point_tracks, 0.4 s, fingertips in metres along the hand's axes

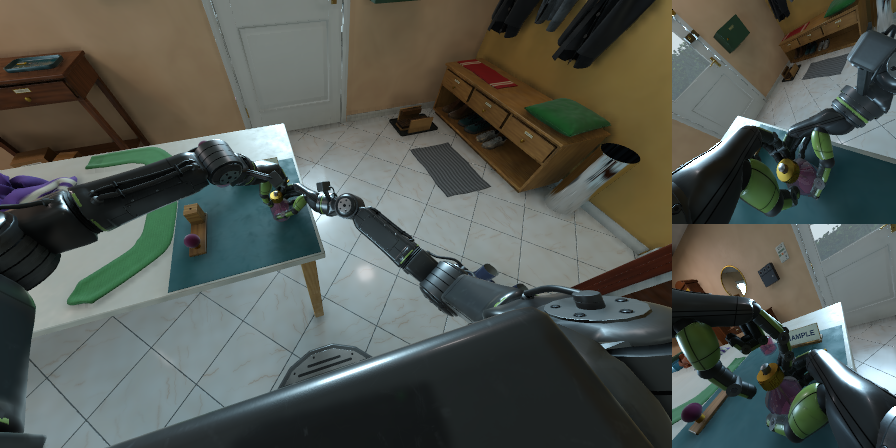R -172 -50 684, -88 44 18, -31 -81 50, 45, tips 16 15 124, 22 74 125, 4 76 125, -12 76 122, -28 71 109. L -167 -78 642, 0 57 82, -34 77 -54, 40, tips 15 -19 124, 24 -74 125, 6 -75 125, -10 -40 65, -21 -39 59. Base. Camera 569, 0 -58 -81
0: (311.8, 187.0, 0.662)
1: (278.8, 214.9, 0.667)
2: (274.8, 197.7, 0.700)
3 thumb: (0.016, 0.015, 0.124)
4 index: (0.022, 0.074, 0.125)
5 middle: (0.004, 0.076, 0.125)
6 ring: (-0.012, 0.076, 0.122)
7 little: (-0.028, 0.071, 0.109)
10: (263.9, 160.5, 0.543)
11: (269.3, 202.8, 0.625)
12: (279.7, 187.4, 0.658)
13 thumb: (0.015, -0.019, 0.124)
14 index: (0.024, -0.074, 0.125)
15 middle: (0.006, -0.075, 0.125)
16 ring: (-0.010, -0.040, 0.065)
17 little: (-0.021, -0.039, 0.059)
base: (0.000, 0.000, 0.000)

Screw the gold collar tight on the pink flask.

0: (311.9, 187.8, 0.664)
1: (278.6, 213.7, 0.674)
2: (275.6, 200.5, 0.699)
3 thumb: (0.018, 0.058, 0.109)
4 index: (0.021, 0.052, 0.119)
5 middle: (0.004, 0.061, 0.120)
6 ring: (-0.011, 0.070, 0.121)
10: (264.7, 160.5, 0.544)
11: (278.3, 202.5, 0.627)
12: (272.4, 187.5, 0.659)
16 ring: (-0.010, -0.040, 0.067)
17 little: (-0.021, -0.039, 0.060)
